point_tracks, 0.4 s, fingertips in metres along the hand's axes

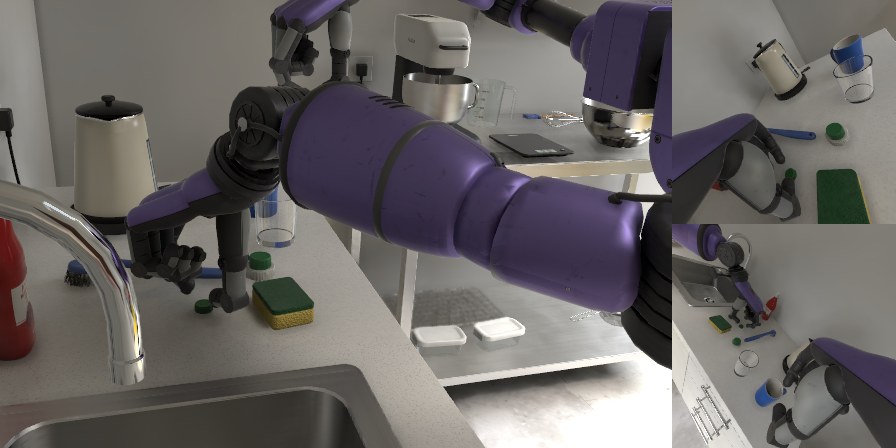R -50 -254 1303, -7 93 36, -81 16 -57, 23, tips 29 47 196, 29 117 198, 11 76 129, -17 70 116, -37 68 104. L -198 109 964, -7 92 39, 82 28 -50, 18, tips 29 -51 195, 29 -115 197, 11 -76 129, -17 -70 115, -37 -69 104. Camera 491, 4 -93 -38
0: (313.4, 31.9, 1.261)
1: (318.7, 94.2, 1.315)
2: (300.7, 95.2, 1.291)
3 thumb: (0.029, 0.047, 0.196)
4 index: (0.029, 0.117, 0.198)
5 middle: (0.011, 0.076, 0.129)
6 ring: (-0.017, 0.070, 0.116)
7 little: (-0.037, 0.068, 0.104)
10: (199.3, 222.2, 0.917)
11: (209.3, 301.8, 0.954)
12: (190.7, 293.3, 0.973)
13 thumb: (0.029, -0.051, 0.195)
14 index: (0.029, -0.115, 0.197)
15 middle: (0.011, -0.076, 0.129)
16 ring: (-0.017, -0.070, 0.115)
17 little: (-0.037, -0.069, 0.104)

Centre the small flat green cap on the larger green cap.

0: (313.4, 31.9, 1.261)
1: (318.8, 94.2, 1.316)
2: (300.7, 95.1, 1.291)
3 thumb: (0.029, 0.048, 0.196)
4 index: (0.029, 0.116, 0.198)
5 middle: (0.011, 0.076, 0.130)
7 little: (-0.037, 0.069, 0.104)
10: (200.1, 228.8, 0.921)
11: (209.7, 307.6, 0.959)
12: (191.7, 299.2, 0.977)
13 thumb: (0.029, -0.052, 0.195)
14 index: (0.029, -0.113, 0.197)
17 little: (-0.037, -0.068, 0.103)
